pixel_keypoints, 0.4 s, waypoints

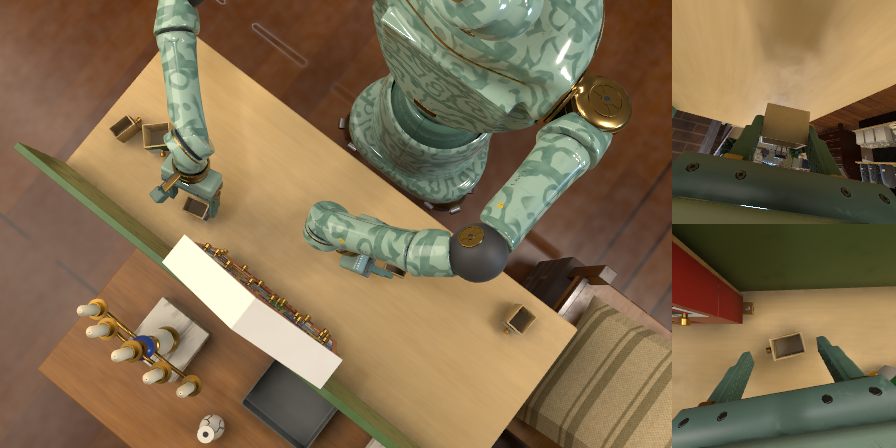R -299 -47 1263, -17 46 87, -90 -43 5, 83. L 116 74 1237, 64 34 69, 39 -92 9, 51. Base. Camera 1335, 0 -10 -100

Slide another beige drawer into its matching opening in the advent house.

R356420504380481504337452503 L518525506560532504549573505 B500500500
